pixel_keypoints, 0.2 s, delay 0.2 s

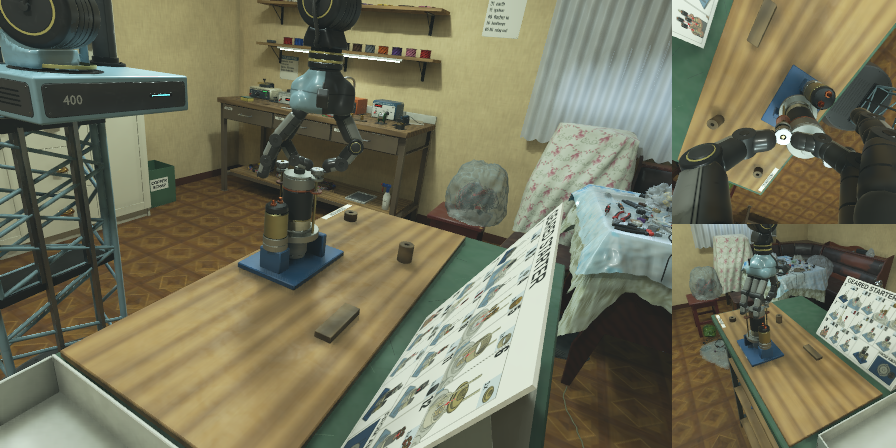R -35 -103 768, -9 92 38, -100 -10 -1, 16, tips 0 -21 158, 30 95 176, 0 18 160, -30 95 176. Base. Camera 426, 10 -92 -38

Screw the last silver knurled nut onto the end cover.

R484319502491418504469416499t500499500i500500500m500501500r500500500 B500500500
